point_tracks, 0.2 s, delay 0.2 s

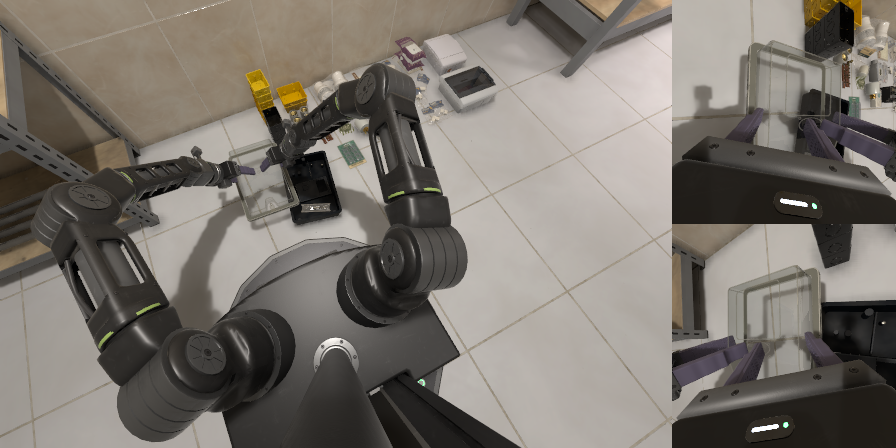R -233 -217 1022, -53 16 83, 76 -34 55, 71. L -340 -177 1007, 28 -13 95, 90 -30 -30, 71. Camera 1037, 0 -36 -93
0: (284.3, 152.4, 0.923)
1: (260.9, 167.2, 0.998)
2: (282.6, 161.7, 1.047)
10: (219.7, 173.0, 0.893)
11: (251.9, 170.0, 0.993)
12: (232.0, 178.8, 1.021)

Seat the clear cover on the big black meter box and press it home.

0: (308.0, 154.2, 0.918)
1: (282.5, 167.7, 0.993)
2: (303.2, 163.4, 1.042)
10: (248.0, 170.4, 0.896)
11: (278.7, 168.8, 0.992)
12: (258.8, 176.0, 1.024)
